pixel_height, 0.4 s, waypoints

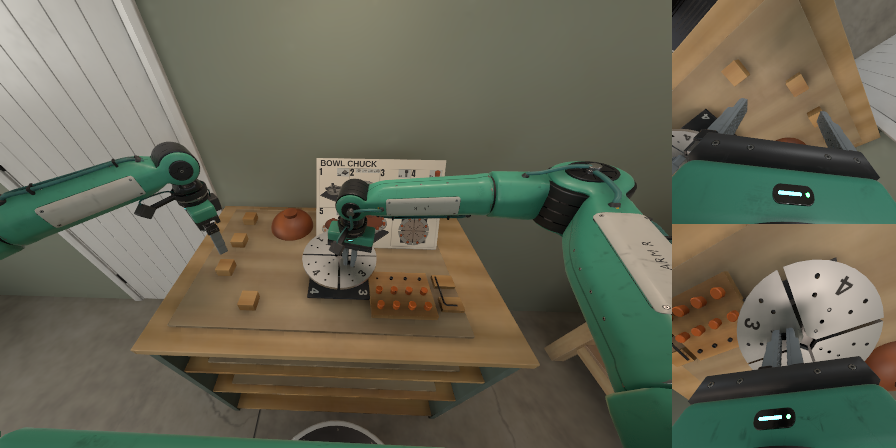R 38 491 398, -1 100 1, -97 -1 24, 8. L -323 418 418, 0 100 -1, -69 0 72, 104. Base. Camera 604, 0 66 75, 100 0 0

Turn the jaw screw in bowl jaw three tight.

R349260113500603500492 L212236186500500500500 B500500500
